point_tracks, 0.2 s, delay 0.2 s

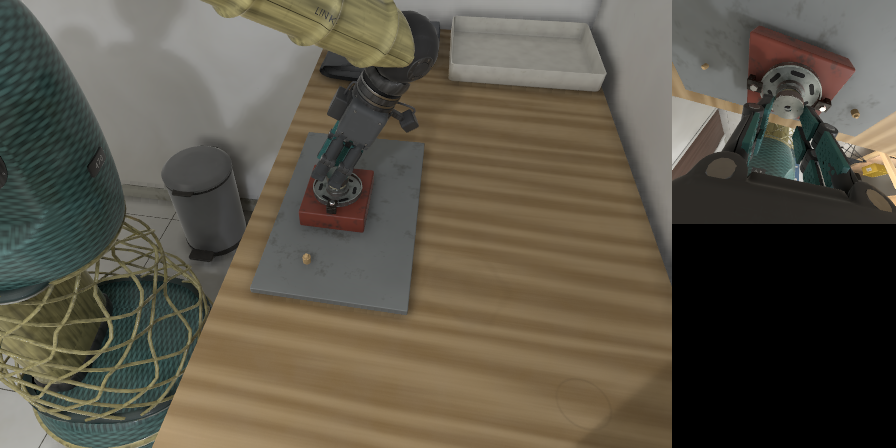R -6 -97 769, -41 56 72, -18 73 -66, 37. Camera 601, -3 -68 -74
0: (364.5, 110.0, 0.683)
1: (334.4, 152.9, 0.788)
2: (328.1, 175.3, 0.750)

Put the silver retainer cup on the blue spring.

0: (364.4, 115.5, 0.690)
1: (334.3, 158.4, 0.793)
2: (328.7, 178.6, 0.759)
